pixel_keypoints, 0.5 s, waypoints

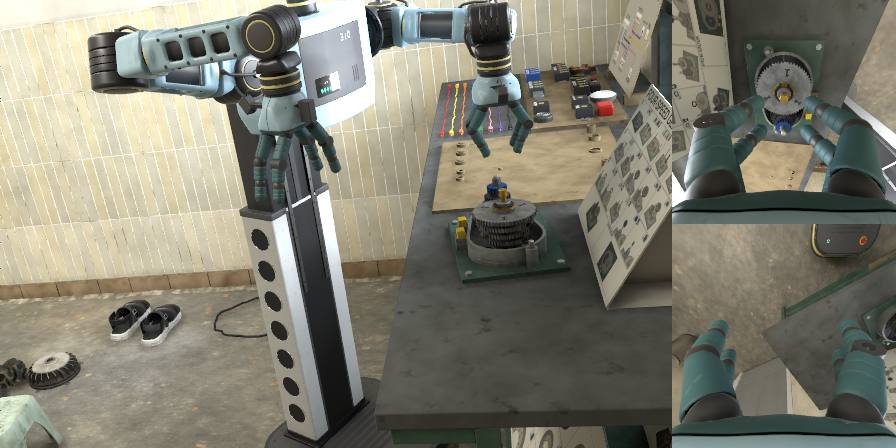R -57 -70 1162, 16 91 38, 62 -39 68, 112, tips 19 -66 131, 19 66 131, -19 66 131, -19 -66 131. L 302 -146 1408, 16 91 38, -99 13 10, 40, tips 19 28 131, 19 -28 131, -19 -28 131, -19 28 131. Base. Camera 677, -16 -91 -37

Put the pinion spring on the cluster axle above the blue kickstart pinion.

done
